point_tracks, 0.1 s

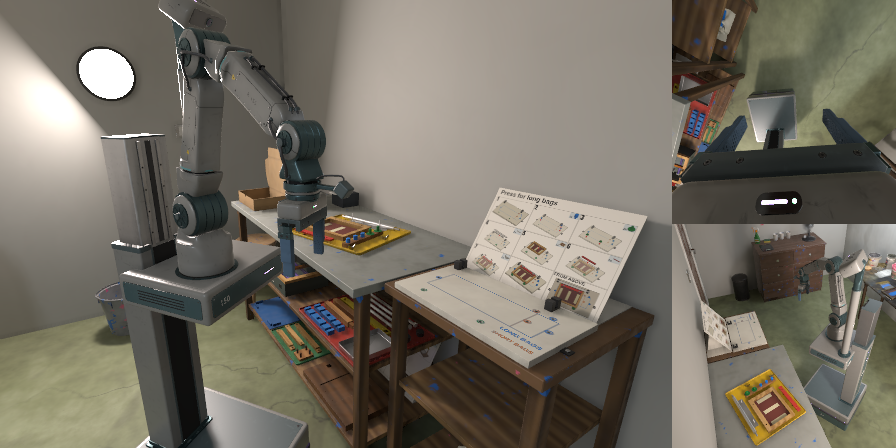R -60 66 727, 1 96 29, -40 27 -88, 110. Base. Camera 522, -1 -96 -29
0: (302.0, 196.8, 0.692)
1: (318.7, 246.3, 0.784)
2: (286.8, 269.9, 0.670)
base: (0.000, 0.000, 0.000)

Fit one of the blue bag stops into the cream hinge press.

0: (301.8, 196.8, 0.692)
1: (318.5, 246.2, 0.784)
2: (286.6, 269.8, 0.670)
base: (0.024, 0.001, 0.131)
